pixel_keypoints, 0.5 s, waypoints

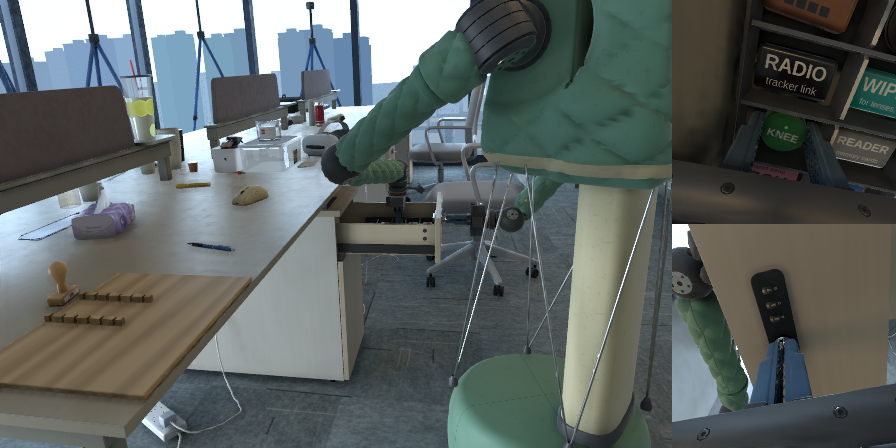R 399 -17 1805, -98 -1 21, 5 95 29, 4. L 241 0 1959, 7 94 34, -21 34 -92, 40. Base. Camera 1140, -5 -95 -29

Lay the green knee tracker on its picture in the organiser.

R646492500611488501611494500 L561451499561501495562491502 B500500500
